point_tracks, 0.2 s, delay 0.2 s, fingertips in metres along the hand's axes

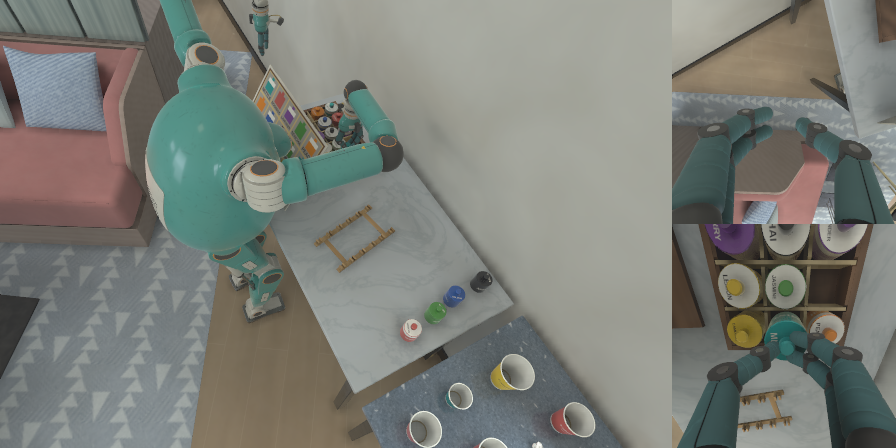R 43 -285 1434, -8 53 85, 86 -40 33, 7, tips 0 -12 145, 12 14 147, -12 10 146. L -287 -690 1567, -10 52 85, 1 85 -52, 25, tips 0 22 146, 12 -20 147, -12 -20 147. Base. Camera 1970, 9 -52 -85
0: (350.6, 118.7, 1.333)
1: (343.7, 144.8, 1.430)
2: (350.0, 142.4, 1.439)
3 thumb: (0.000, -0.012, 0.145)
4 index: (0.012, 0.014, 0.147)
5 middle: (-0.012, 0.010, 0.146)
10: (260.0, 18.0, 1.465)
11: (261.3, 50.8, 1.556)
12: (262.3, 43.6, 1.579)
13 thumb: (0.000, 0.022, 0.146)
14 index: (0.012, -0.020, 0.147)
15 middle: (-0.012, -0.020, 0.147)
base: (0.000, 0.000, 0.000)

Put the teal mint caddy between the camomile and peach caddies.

0: (349.4, 126.2, 1.362)
1: (343.5, 151.0, 1.461)
2: (348.1, 149.1, 1.467)
3 thumb: (0.000, -0.009, 0.144)
4 index: (0.012, 0.011, 0.146)
5 middle: (-0.012, 0.009, 0.146)
10: (260.1, 18.0, 1.465)
11: (261.4, 50.8, 1.556)
12: (262.4, 43.6, 1.579)
13 thumb: (0.000, 0.023, 0.146)
14 index: (0.012, -0.021, 0.147)
